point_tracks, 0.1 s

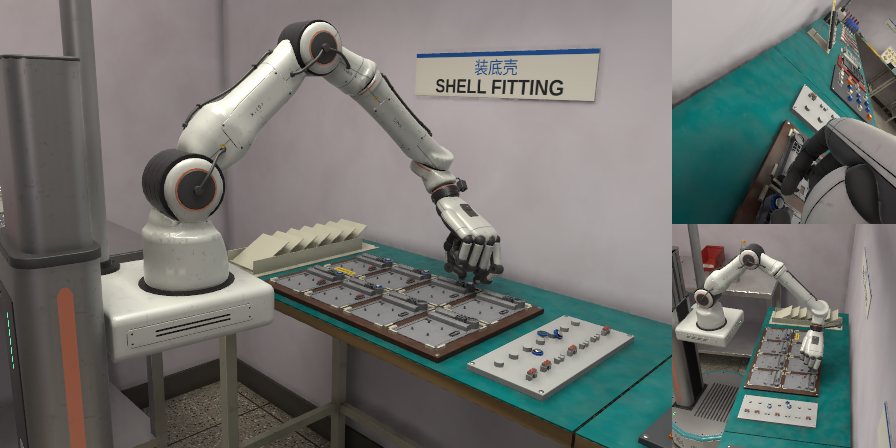R 299 133 1356, -11 98 18, 67 21 -71, 8, tips 25 45 155, 26 87 157, 9 64 90, -14 60 80, -31 59 72. Base. Camera 456, 2 -97 -23
0: (475.2, 230.1, 1.334)
1: (462.0, 280.0, 1.366)
2: (472.3, 283.5, 1.346)
3: (0.025, 0.045, 0.155)
4: (0.026, 0.087, 0.157)
5: (0.009, 0.064, 0.090)
6: (-0.014, 0.060, 0.080)
7: (-0.031, 0.059, 0.072)
base: (0.000, 0.000, 0.000)

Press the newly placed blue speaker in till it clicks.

0: (466.2, 227.4, 1.341)
1: (455.0, 276.7, 1.380)
2: (468.2, 280.7, 1.353)
3: (0.025, 0.040, 0.155)
4: (0.025, 0.093, 0.157)
5: (0.009, 0.063, 0.099)
6: (-0.014, 0.058, 0.087)
7: (-0.030, 0.056, 0.080)
